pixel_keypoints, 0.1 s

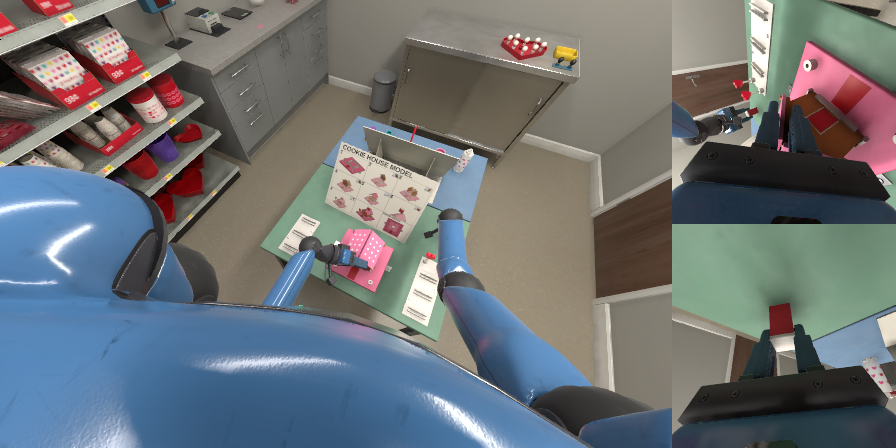R 491 30 969, 44 21 88, -49 -76 43, 29. L 96 149 830, 79 33 51, -57 12 81, 18. Base. Camera 913, 0 -49 -87

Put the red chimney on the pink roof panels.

R614497475615508485612502473 L494545485 B500500500
